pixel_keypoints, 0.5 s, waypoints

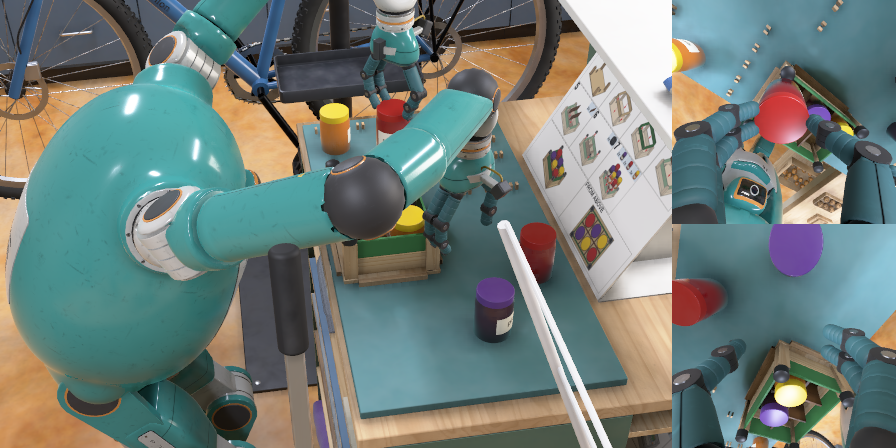R 193 8 1449, 3 78 62, -80 40 -46, 77, tips 0 -48 145, 12 46 146, -12 46 146. L 98 -199 1604, 3 79 62, 67 44 -60, 45, tips 0 31 145, 12 -31 146, -12 -32 146. Base. Camera 1935, -4 -79 -62

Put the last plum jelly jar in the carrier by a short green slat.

R667457453686535456635579453t500501500i500500500m500500500 L557250496568354499546338493t500470489i500524493m500525493 B500500500
